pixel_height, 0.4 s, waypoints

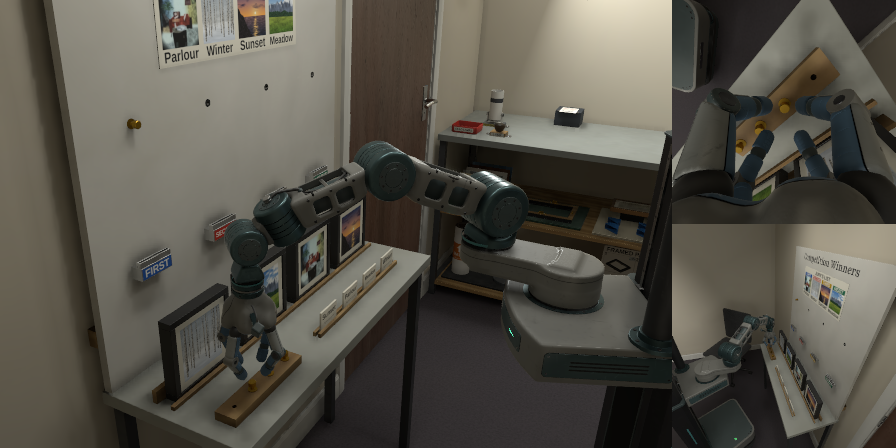R -157 725 1029, 0 100 0, -88 0 48, 44, tips 0 -32 157, 32 0 158, 0 32 157, -32 0 158. Camera 809, 0 38 92, 100 -1 0

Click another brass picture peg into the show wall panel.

R251364080500500501495t500504501i494500500m500496501r505500500
